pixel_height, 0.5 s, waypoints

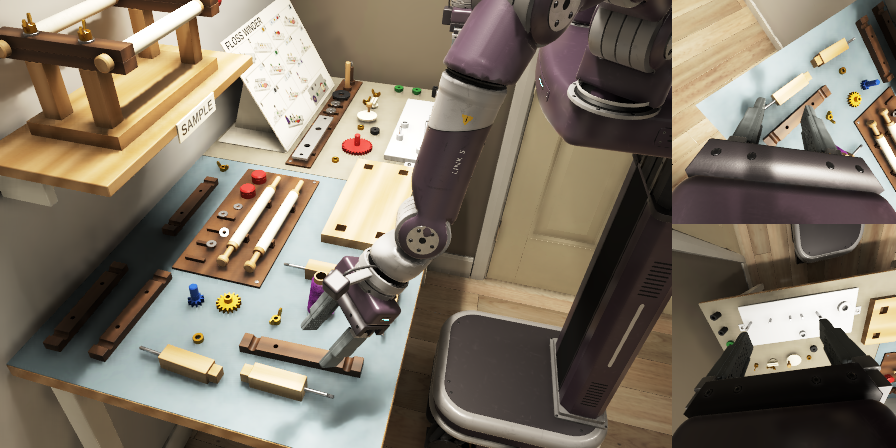R 306 500 1292, 1 100 -1, -25 -1 -97, 94. L -12 588 475, -54 83 -10, -44 -19 88, 52. Base. Camera 700, 1 63 78, 100 -1 0

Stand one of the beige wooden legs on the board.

R456056199500500500500 L300358072486567499500
